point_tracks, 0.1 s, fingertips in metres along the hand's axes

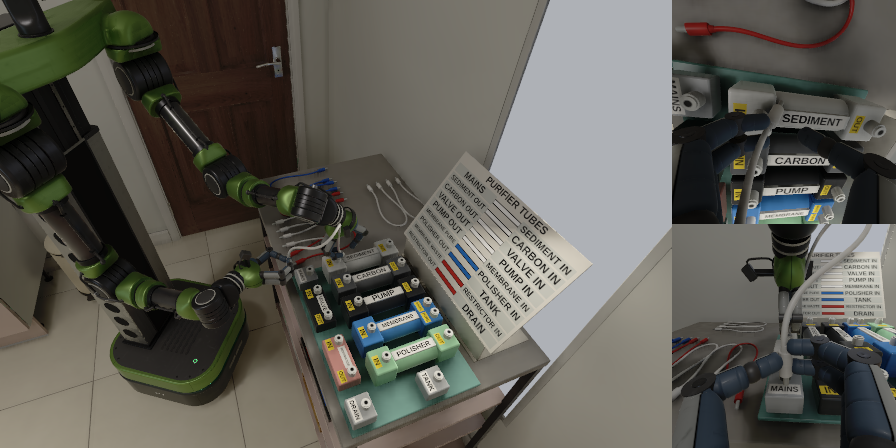R -119 96 1024, 92 -28 28, 39 57 -72, 4, tips 0 -10 125, 12 11 130, -12 12 131. L 28 76 1078, 12 67 73, 90 -39 20, 27, tips 0 22 130, 12 -22 131, -12 -21 131. Base. Camera 1757, 1 -72 -70
0: (246.6, 273.2, 0.990)
1: (289.2, 256.2, 1.032)
2: (292.0, 261.9, 1.015)
3 thumb: (0.000, -0.010, 0.125)
4 index: (0.012, 0.011, 0.130)
5 middle: (-0.012, 0.012, 0.131)
10: (339.9, 221.4, 0.990)
11: (352.1, 246.7, 1.082)
12: (337.4, 253.4, 1.073)
13 thumb: (0.000, 0.022, 0.130)
14 index: (0.012, -0.022, 0.131)
15 middle: (-0.012, -0.021, 0.131)
base: (0.000, 0.000, 0.000)

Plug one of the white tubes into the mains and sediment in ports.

0: (246.8, 273.2, 0.990)
1: (289.7, 256.7, 1.031)
2: (292.0, 261.5, 1.017)
3 thumb: (0.000, 0.009, 0.110)
4 index: (0.012, -0.008, 0.117)
5 middle: (-0.012, -0.008, 0.118)
10: (337.8, 222.2, 0.988)
11: (351.2, 247.1, 1.081)
12: (334.7, 254.6, 1.070)
14 index: (0.012, -0.031, 0.136)
